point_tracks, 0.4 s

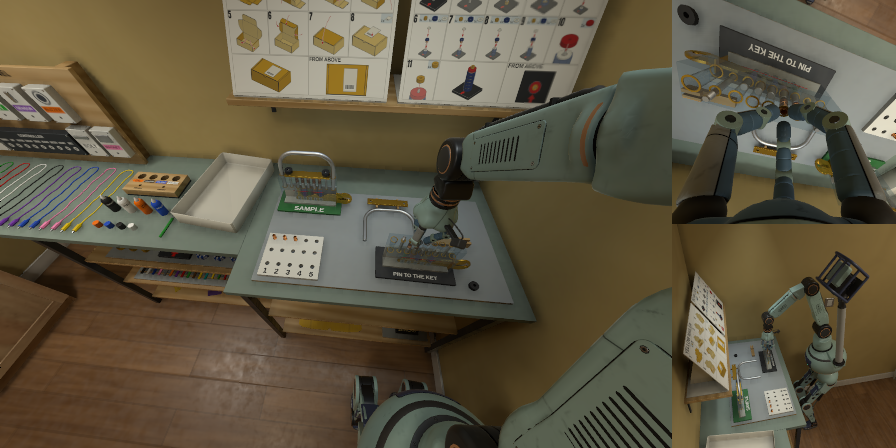R 225 38 591, 0 59 80, -95 -24 18, 13, tips 0 -14 146, 12 7 146, -13 7 146. Base. Camera 665, 0 -60 -80
0: (436.9, 207.8, 0.495)
1: (426.7, 238.8, 0.588)
2: (414.1, 235.7, 0.594)
3: (0.000, -0.014, 0.146)
4: (0.012, 0.007, 0.146)
5: (-0.013, 0.007, 0.146)
base: (0.000, 0.000, 0.000)

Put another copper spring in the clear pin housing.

0: (437.9, 202.5, 0.482)
1: (428.9, 235.4, 0.575)
2: (412.9, 231.6, 0.582)
3: (0.000, -0.018, 0.146)
4: (0.016, 0.009, 0.146)
5: (-0.015, 0.008, 0.146)
